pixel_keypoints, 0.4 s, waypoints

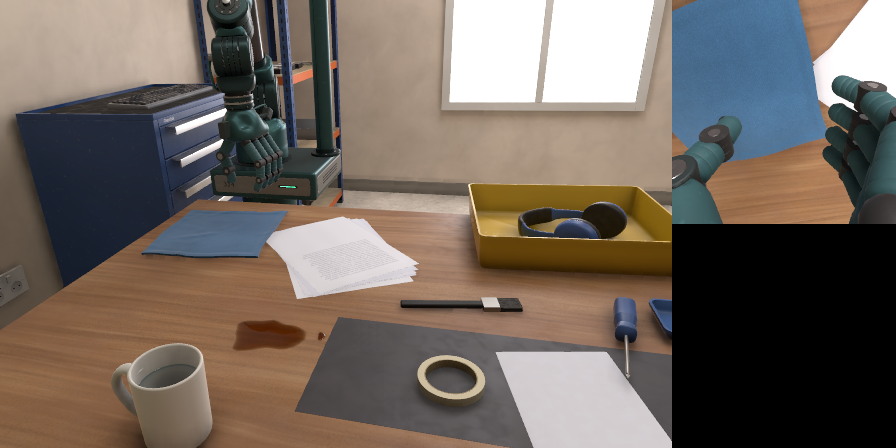R -188 -101 1068, 6 92 38, 91 11 -41, 71, tips 0 -45 144, 35 44 147, 12 44 146, -12 44 146, -35 44 147. Camera 436, -4 -92 -38

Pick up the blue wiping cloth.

R371394531364467535395477524t500499500i500500500m500500500r500500500l500500500
